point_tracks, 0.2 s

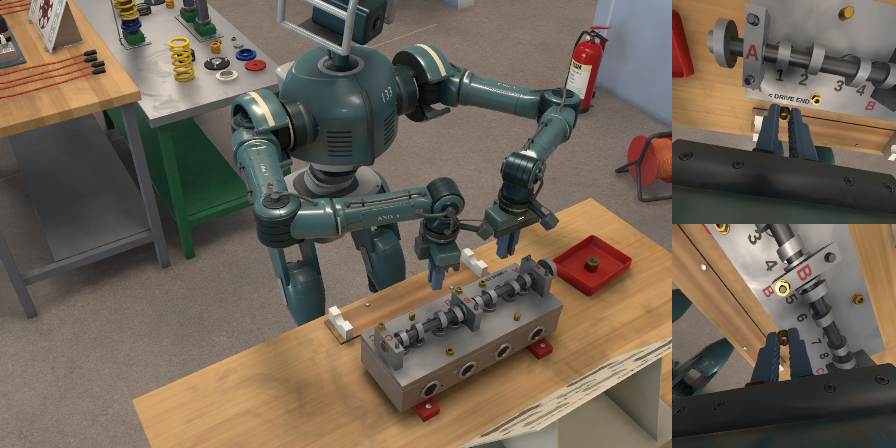R 199 113 1364, 2 76 65, 20 63 -75, 12. L 361 56 1444, 2 76 65, -89 31 -34, 12. Base. Camera 1162, -2 -77 -64
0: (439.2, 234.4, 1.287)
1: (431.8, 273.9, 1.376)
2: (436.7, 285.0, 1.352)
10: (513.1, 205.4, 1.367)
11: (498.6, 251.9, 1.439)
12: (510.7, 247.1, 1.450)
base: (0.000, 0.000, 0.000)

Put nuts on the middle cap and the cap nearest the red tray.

0: (446.3, 233.2, 1.277)
1: (437.2, 275.9, 1.360)
2: (444.3, 281.4, 1.348)
10: (517.6, 199.6, 1.357)
11: (506.2, 246.6, 1.429)
12: (511.3, 241.8, 1.440)
